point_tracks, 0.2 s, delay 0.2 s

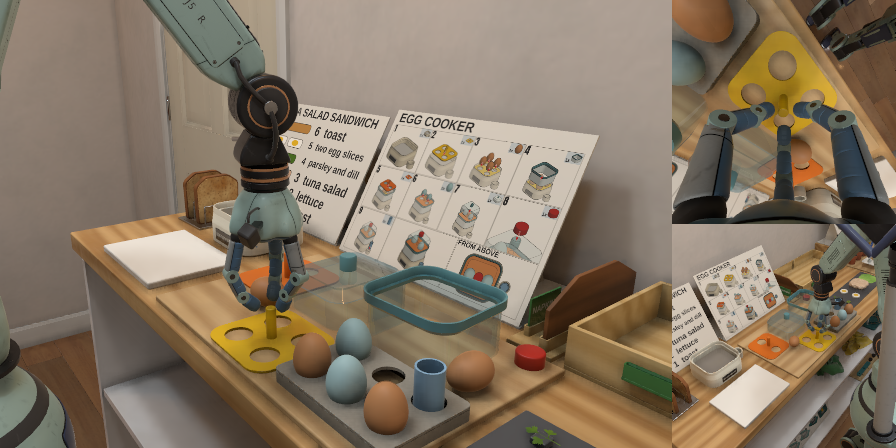R -87 96 781, 0 95 30, -81 -18 56, 26, tips 0 -21 147, 18 10 147, -18 11 147. Base. Camera 395, 0 -96 -30
0: (265.3, 208.6, 0.745)
1: (281.8, 300.4, 0.768)
2: (256.0, 291.9, 0.794)
3: (0.000, -0.021, 0.147)
4: (0.018, 0.010, 0.147)
5: (-0.018, 0.011, 0.147)
base: (0.000, 0.000, 0.000)

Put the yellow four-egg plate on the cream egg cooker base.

0: (266.7, 225.2, 0.750)
1: (283.3, 315.9, 0.773)
2: (257.3, 306.9, 0.800)
4: (0.018, 0.011, 0.147)
